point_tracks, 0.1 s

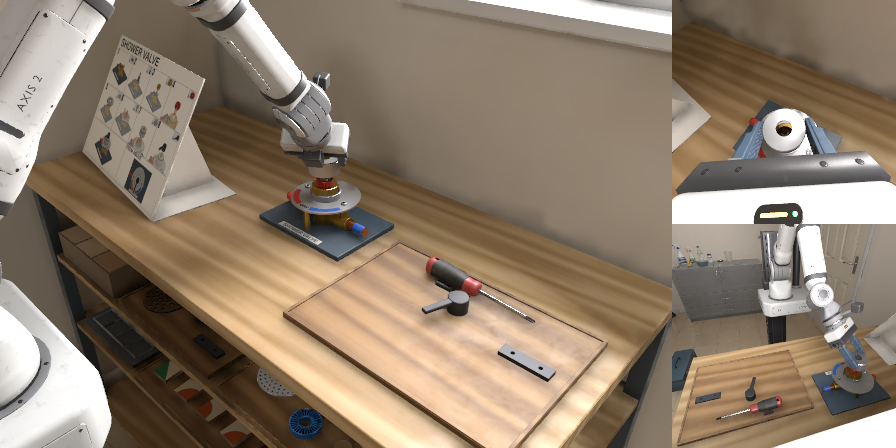R -22 -122 1149, 13 24 96, 99 7 -15, 58. Base. Camera 639, -1 -85 -52
0: (312.3, 133.0, 1.034)
1: (302.6, 156.2, 1.155)
2: (344.1, 158.6, 1.143)
base: (0.000, 0.000, 0.000)

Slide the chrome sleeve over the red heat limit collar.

0: (312.9, 141.3, 1.040)
1: (305.6, 163.5, 1.161)
2: (341.7, 165.7, 1.150)
